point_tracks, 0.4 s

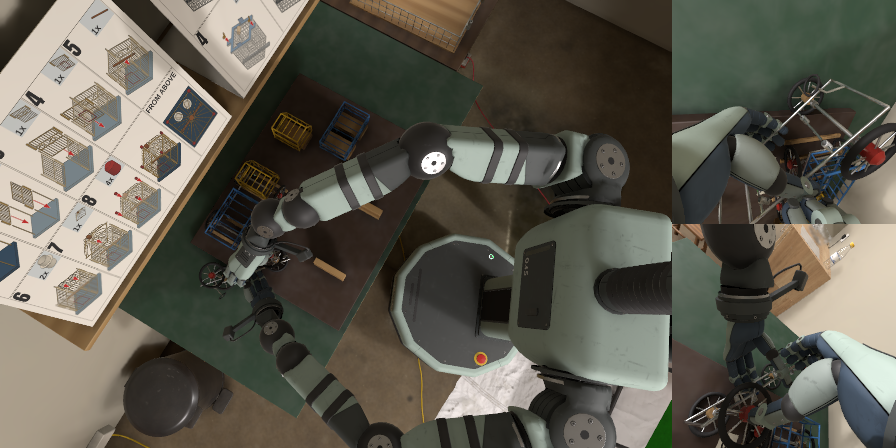R -173 94 956, 2 16 99, -71 69 -10, 69, tips 12 -2 104, 18 79 105, 4 79 105, -10 80 102. L -212 104 1022, -48 -85 21, -1 -23 -97, 61, tips 13 0 105, 17 -77 106, 4 -69 106, -11 -72 102. Base. Camera 1099, 0 -18 -98
0: (241.7, 263.0, 0.838)
1: (269.3, 252.3, 0.961)
2: (238.8, 281.5, 0.952)
3: (0.012, -0.002, 0.104)
4: (0.018, 0.079, 0.105)
5: (0.004, 0.079, 0.105)
6: (-0.010, 0.080, 0.102)
10: (265.9, 315.5, 0.997)
11: (238.4, 266.1, 0.983)
12: (245.9, 270.7, 1.061)
13: (0.013, 0.000, 0.105)
14: (0.017, -0.077, 0.106)
15: (0.004, -0.069, 0.106)
16: (-0.011, -0.072, 0.102)
base: (0.000, 0.000, 0.000)

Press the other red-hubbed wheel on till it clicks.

0: (242.0, 262.0, 0.841)
1: (266.2, 255.1, 0.963)
2: (241.1, 279.2, 0.954)
3: (0.014, 0.003, 0.105)
10: (265.4, 315.4, 0.997)
11: (238.6, 266.4, 0.990)
12: (244.8, 270.2, 1.054)
13: (0.013, -0.014, 0.106)
14: (0.017, -0.069, 0.107)
15: (0.004, -0.065, 0.105)
16: (-0.010, -0.069, 0.102)
